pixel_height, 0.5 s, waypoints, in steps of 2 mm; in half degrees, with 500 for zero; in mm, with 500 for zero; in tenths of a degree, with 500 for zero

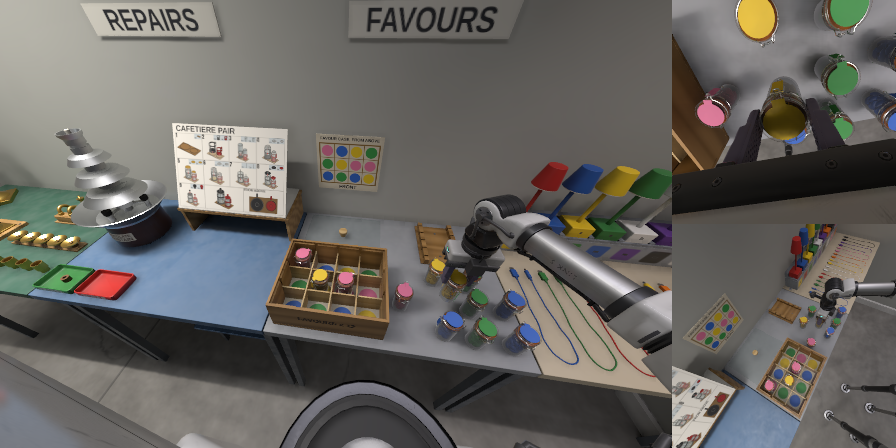R 315 499 336, 0 100 0, 99 0 -15, 49. Base. Camera 1413, 0 67 74, 100 0 0

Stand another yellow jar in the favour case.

R424253485500531500490
